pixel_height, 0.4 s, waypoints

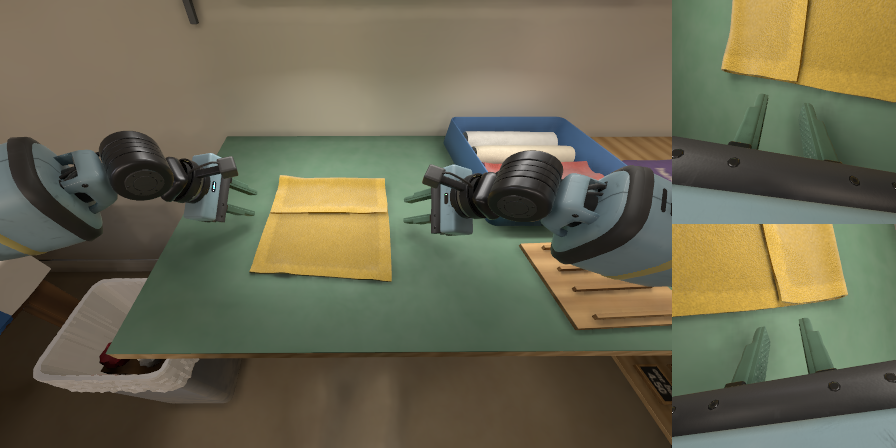R 154 363 366, -44 73 53, 6 -56 83, 32. L -183 361 387, 41 77 49, -7 56 -83, 34. Base. Head 0 48. Camera 414, 0 74 67, 100 0 0

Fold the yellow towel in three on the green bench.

R410219064479507488504 L242211065481495510505 B500500500
